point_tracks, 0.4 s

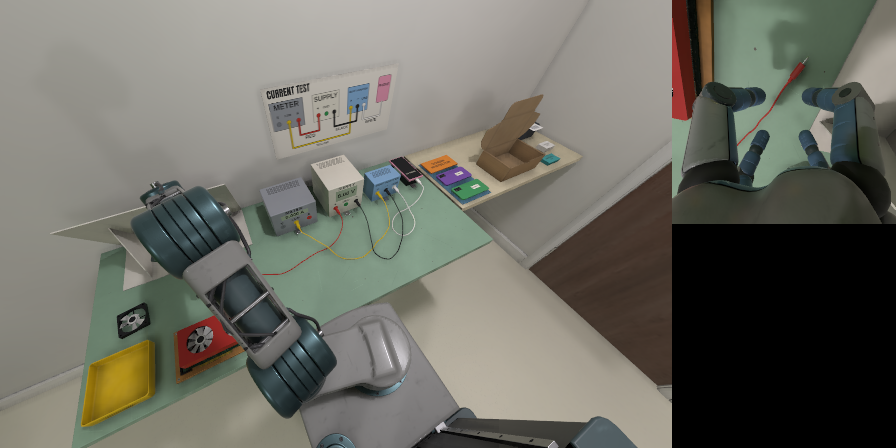R -379 120 739, -2 62 78, 4 -78 62, 71, tips 0 -45 157, 45 0 157, 0 45 158, -45 0 157. Base. Head -28 51. Camera 737, 0 -62 -78
0: (197.0, 239.6, 0.646)
1: (208.3, 274.8, 0.711)
2: (218.9, 249.0, 0.768)
3: (0.000, -0.045, 0.157)
4: (0.045, 0.000, 0.157)
5: (0.000, 0.045, 0.158)
6: (-0.045, 0.000, 0.157)
base: (0.000, 0.000, 0.000)
head: (-0.482, 0.897)

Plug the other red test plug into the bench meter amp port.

0: (181.7, 248.9, 0.654)
1: (200.0, 282.6, 0.720)
2: (207.1, 256.6, 0.777)
6: (-0.045, 0.000, 0.158)
head: (-0.480, 0.897)
